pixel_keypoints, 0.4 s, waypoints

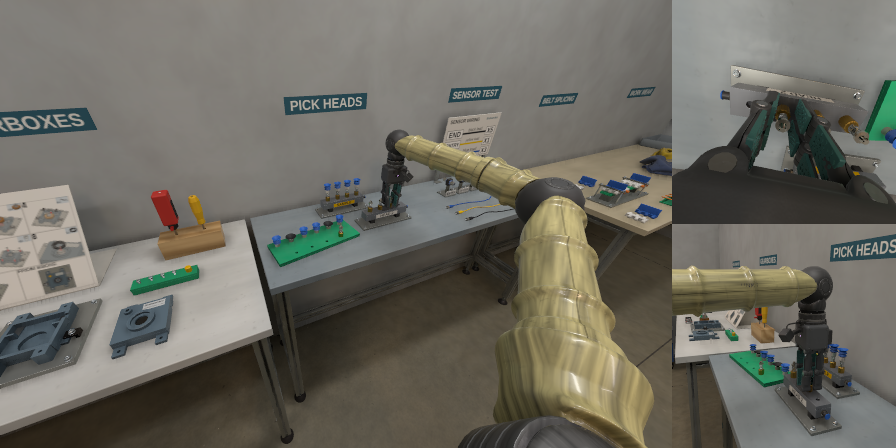R 218 -94 1009, 0 83 55, -95 16 -25, 24. Camera 1424, 0 -84 -55

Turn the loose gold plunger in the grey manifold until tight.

R557422502555461512552467490
